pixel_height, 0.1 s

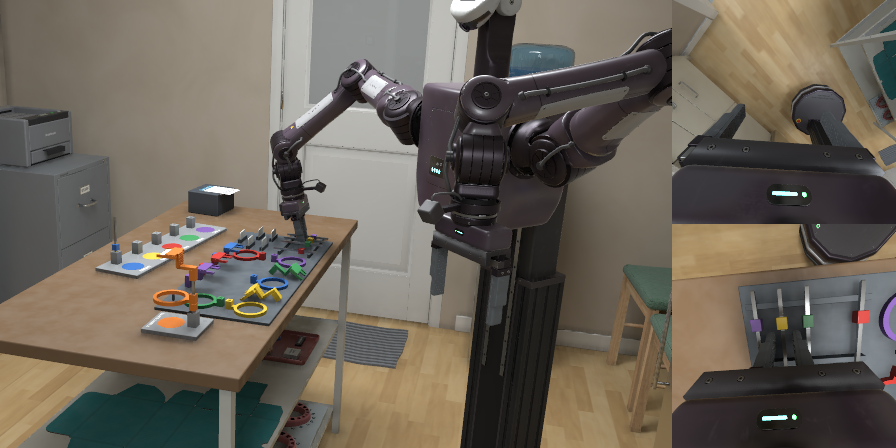R -63 635 2011, 24 97 -5, -22 1 -98, 24. L 206 389 974, 0 100 0, -53 0 85, 110. Base. Camera 661, 1 28 96, 100 -5 0

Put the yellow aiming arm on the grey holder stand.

R302238026500500500476 L464300272500500500500 B500500500
